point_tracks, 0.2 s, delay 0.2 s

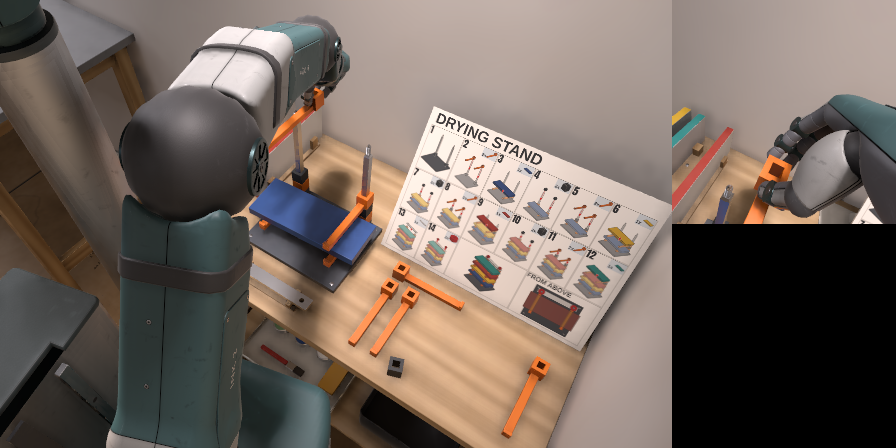R -36 -229 901, -29 40 87, 60 -63 49, 20, tips 15 28 124, 24 63 126, 6 64 125. Base. Camera 874, 1 -61 -79
0: (334.3, 44.8, 0.797)
1: (307.4, 98.4, 0.892)
2: (321.6, 87.0, 0.911)
3: (0.015, 0.028, 0.124)
4: (0.024, 0.063, 0.126)
5: (0.006, 0.064, 0.125)
base: (0.000, 0.000, 0.000)

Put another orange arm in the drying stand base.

0: (336.0, 44.8, 0.796)
1: (311.5, 96.2, 0.894)
2: (320.3, 89.1, 0.906)
3: (0.017, 0.043, 0.120)
4: (0.022, 0.054, 0.123)
5: (0.006, 0.058, 0.123)
base: (0.000, 0.000, 0.055)
